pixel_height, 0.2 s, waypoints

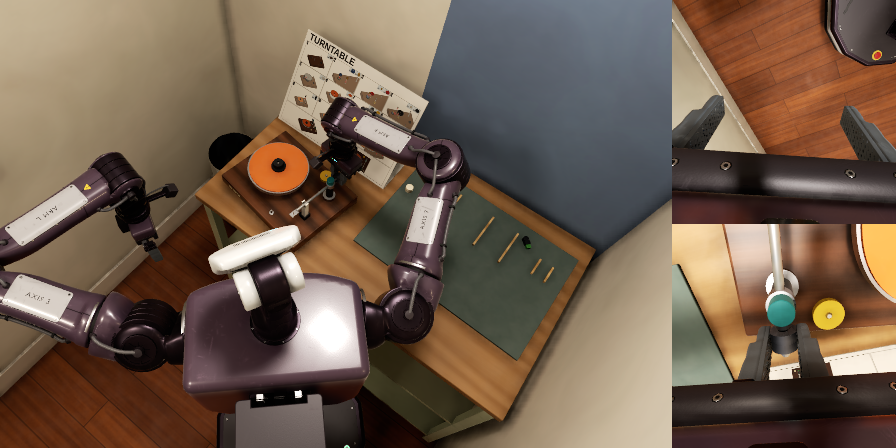R 78 1176 772, 0 100 1, -70 0 72, 22. L -381 1105 538, 0 100 0, 43 0 -90, 110. Base. Camera 1293, 5 88 47, 100 -6 0

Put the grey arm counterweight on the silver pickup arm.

R337176118500500500489 L150235188 B500500500
